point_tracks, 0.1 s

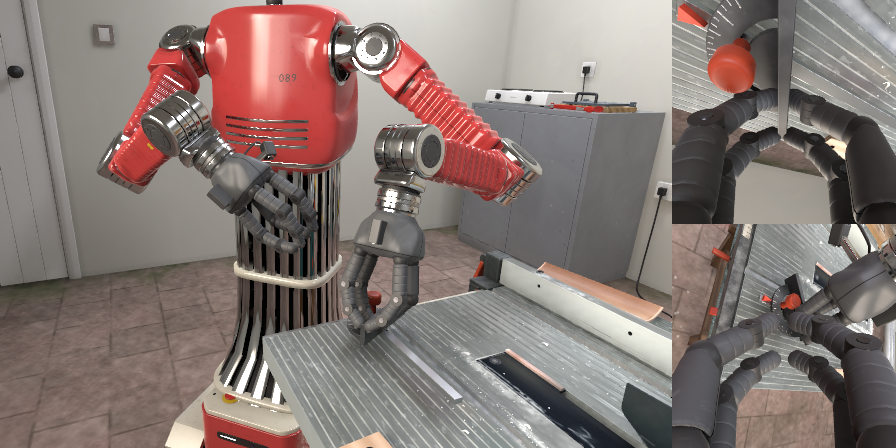R -54 16 676, 73 67 10, 49 -42 -76, 6, tips 18 -11 147, 18 11 147, -18 11 146, -18 -11 146. L 50 131 621, -21 98 0, 82 18 -54, 1, tips 18 7 146, 18 -10 146, -18 -10 146, -18 7 145. Camera 1039, 2 -95 -31
0: (237.5, 178.3, 0.664)
1: (295.0, 237.3, 0.686)
2: (302.6, 230.3, 0.666)
3: (0.018, -0.011, 0.147)
4: (0.018, 0.011, 0.147)
5: (-0.018, 0.011, 0.146)
6: (-0.018, -0.011, 0.146)
10: (390.2, 233.0, 0.621)
11: (378.3, 321.7, 0.615)
12: (364.9, 317.2, 0.627)
13: (0.018, 0.007, 0.146)
14: (0.018, -0.010, 0.146)
15: (-0.018, -0.010, 0.146)
16: (-0.018, 0.007, 0.145)

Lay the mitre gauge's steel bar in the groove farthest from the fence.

0: (237.5, 178.2, 0.664)
1: (294.9, 237.3, 0.686)
2: (302.5, 230.2, 0.666)
5: (-0.018, 0.011, 0.147)
6: (-0.018, -0.010, 0.147)
10: (408.8, 230.1, 0.643)
11: (397.2, 315.7, 0.637)
12: (384.5, 311.7, 0.647)
13: (0.018, -0.023, 0.125)
14: (0.018, 0.033, 0.114)
15: (-0.018, 0.031, 0.116)
16: (-0.018, -0.033, 0.115)
